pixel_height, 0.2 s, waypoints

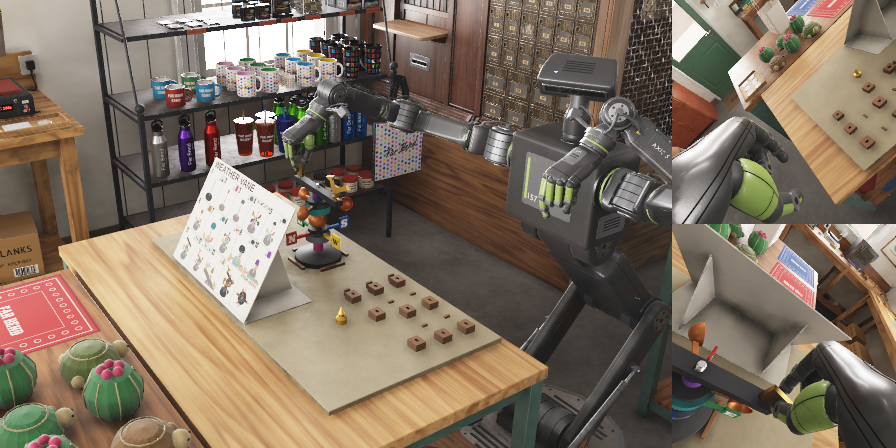R -103 757 1982, -3 100 -1, -88 -4 -47, 0, tips 15 38 124, 17 53 126, 7 45 63, -10 43 56, -22 42 51. L 457 653 1457, -1 100 1, 91 0 41, 21, tips 15 -22 124, 15 -72 126, 6 -43 74, -10 -40 66, -21 -39 59. Base. Camera 1008, 0 42 91, 100 0 0

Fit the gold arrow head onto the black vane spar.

R297167248500497500501t502510497i501491497m500500500r500500500l501500500 L556209355500500500501t500500500i500500500m500500500r500500500l500500500 B500500500
